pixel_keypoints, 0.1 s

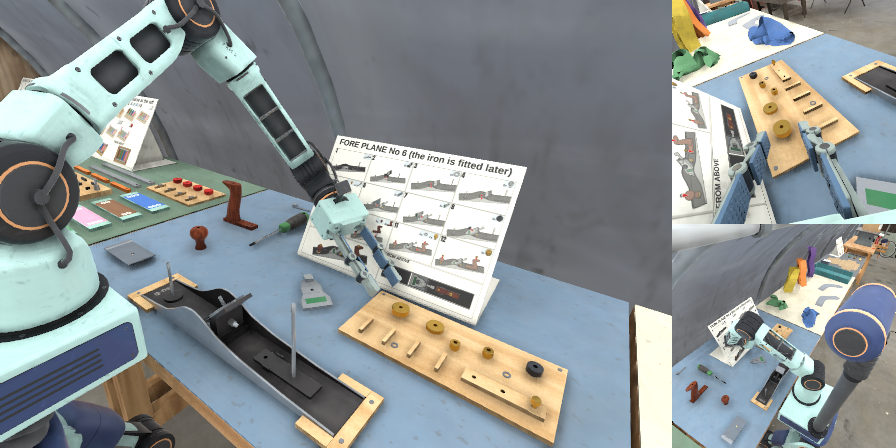R 83 102 677, 50 78 -38, -78 22 -59, 45. Base. Camera 423, 4 -91 -41

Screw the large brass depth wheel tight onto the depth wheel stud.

R514510496560577499534595493 B500500500
